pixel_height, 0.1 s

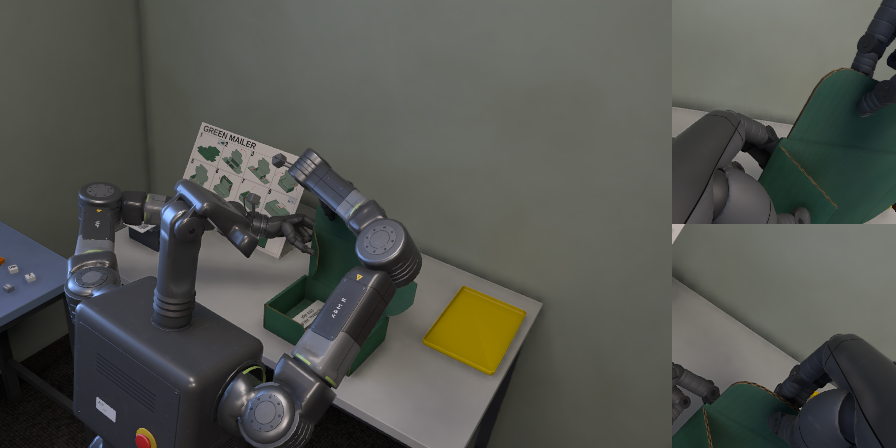R 69 726 1242, 10 98 15, 56 -18 81, 0, tips 14 40 124, 21 52 126, 5 52 125, -10 43 56, -22 42 51. L 39 825 1252, 79 40 -46, -56 18 -81, 29, tips 16 -22 124, 24 -67 125, 6 -66 124, -10 -40 64, -22 -40 58. Base. Camera 1016, 5 52 85, 99 -10 0

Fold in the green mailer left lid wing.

R332216283499500500500t506529486i499484493m500485492r500500500l500500500 L317245190500500500482t500494499i500502500m500502500r500500499l501500499 B500500500
